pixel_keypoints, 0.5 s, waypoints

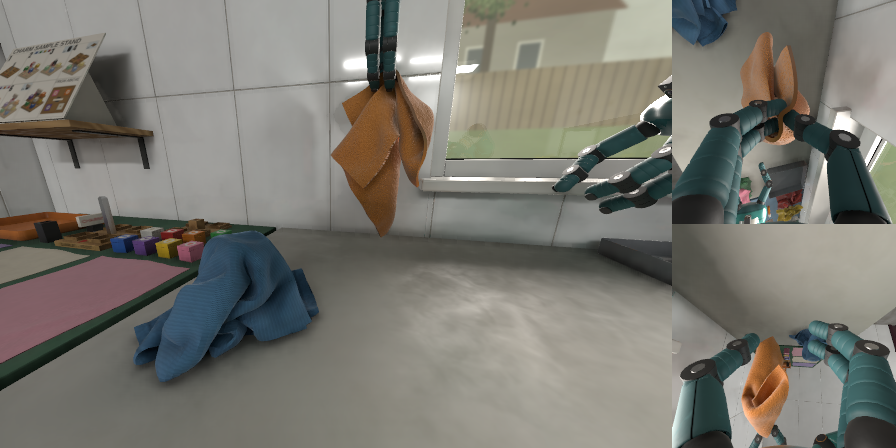R 309 -45 276, -61 67 43, -26 35 -90, 52, tips 0 -35 146, 12 34 147, -12 34 147. L 72 -222 347, 7 86 51, 25 -51 82, 0, tips 0 6 142, 12 -5 144, -12 -9 145. Base. Head 15 15. Camera 988, 0 -97 -26

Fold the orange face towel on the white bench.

R881231445t500500500i500500500m500500500 L551097452548233462547230460t500483490i500513494m500517492 B500500500 E500501
